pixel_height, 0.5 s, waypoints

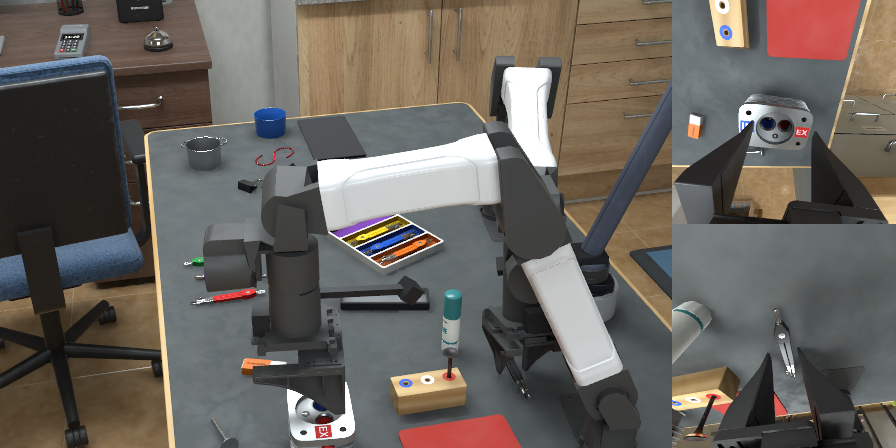R 236 799 988, 3 97 -24, 99 1 17, 34. L -6 693 822, 2 100 -3, 6 -3 -100, 75. Camera 815, -1 50 87, 100 1 0

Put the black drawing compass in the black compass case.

R511358024500500500499 L336383121500500500500
